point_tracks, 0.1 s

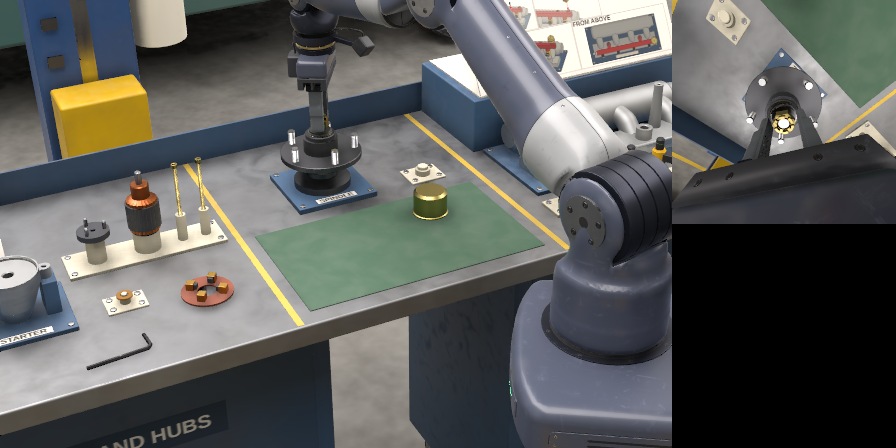R -27 -174 1838, 4 86 51, -14 51 -85, 36. Base. Camera 910, -4 -86 -51
0: (314.9, 48.4, 1.777)
1: (321.2, 109.8, 1.862)
2: (316.1, 124.6, 1.814)
base: (0.000, 0.000, 0.000)

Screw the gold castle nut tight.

0: (315.0, 48.4, 1.777)
1: (313.4, 110.3, 1.861)
2: (324.0, 123.9, 1.815)
